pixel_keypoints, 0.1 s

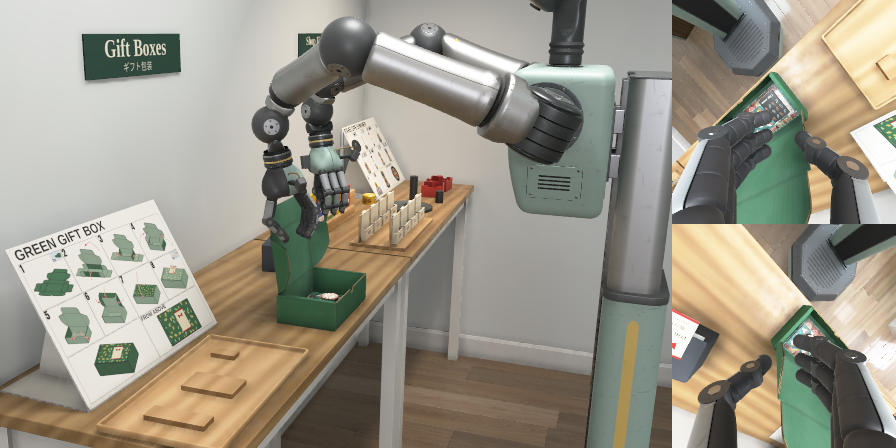R -16 -40 1809, 12 99 11, 48 4 -88, 25, tips 0 -23 145, 23 19 147, 0 20 146, -23 20 146. L -90 18 1586, 19 94 28, -88 29 -37, 25, tips 0 22 144, 23 -22 146, 0 -21 147, -23 -21 146. Base. Camera 1408, 2 -97 -25

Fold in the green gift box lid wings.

R484392507484466508500464510t500501500i500502500m500501500r500500500 L438424491439511493462503485t500500500i500500500m500499500r500501500 B500500500
